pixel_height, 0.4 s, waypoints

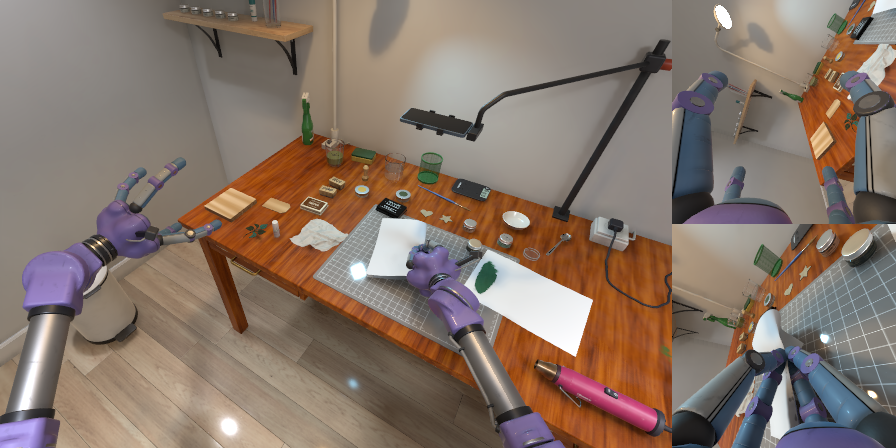R 244 713 657, -2 39 92, -24 89 -38, 0, tips 0 -7 179, 11 2 183, 2 12 183, -10 1 183. L -371 490 617, 43 7 90, 83 37 -42, 195, tips 0 110 179, 110 0 179, 0 -110 179, -110 0 179. Camera 785, 0 68 74, 100 0 0

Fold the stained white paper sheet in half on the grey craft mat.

R424260042474501461500t500534474i446498454m498447454r554500454 L176198296
